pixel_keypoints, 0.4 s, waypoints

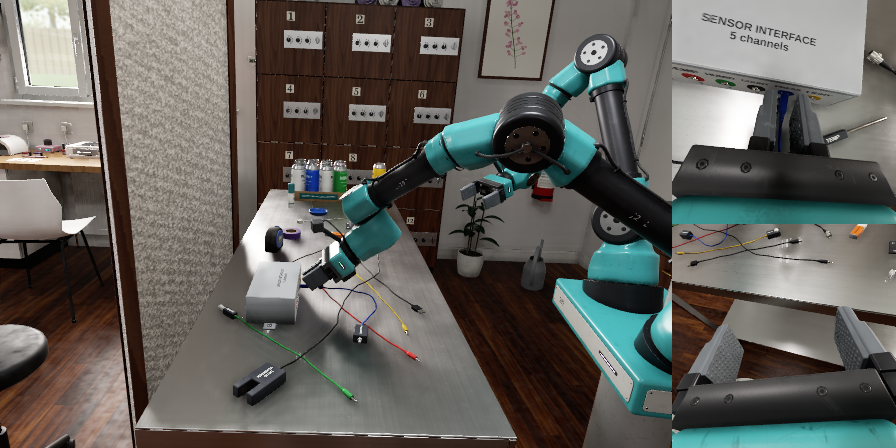R 425 -79 1375, -87 44 -23, -38 -30 88, 94. L -57 126 1033, -80 58 17, -2 -31 95, 17. Camera 479, 4 -95 -30

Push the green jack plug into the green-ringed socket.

R668435500 L530516480486557483490576455
